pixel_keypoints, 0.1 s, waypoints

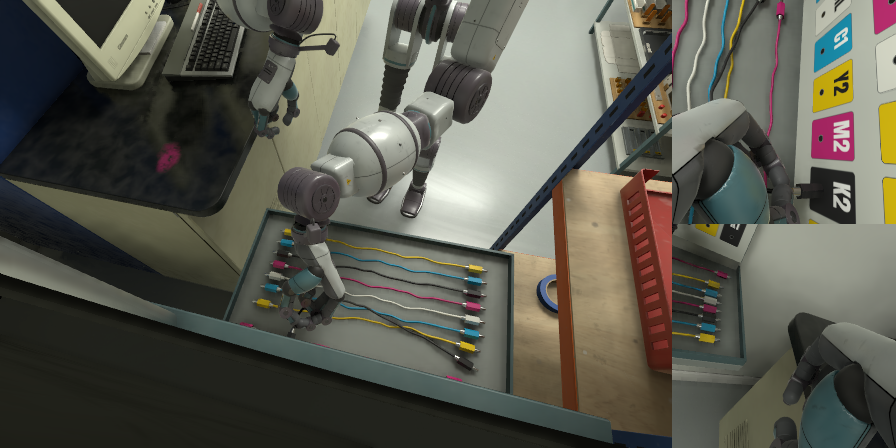R -132 -231 795, 5 44 90, -70 66 -28, 6, tips 24 39 133, 27 77 135, 8 54 93. L -79 189 626, -57 82 10, -74 -46 -49, 0, tips 27 -48 133, 28 -65 136, 9 -56 79. Base. Camera 1539, -7 -46 -88

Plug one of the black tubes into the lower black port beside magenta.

R433294501450350501440361499t500500500i500500500m500500500 L494571501454644503463649503t502474483i506526479m500500500 B500500500
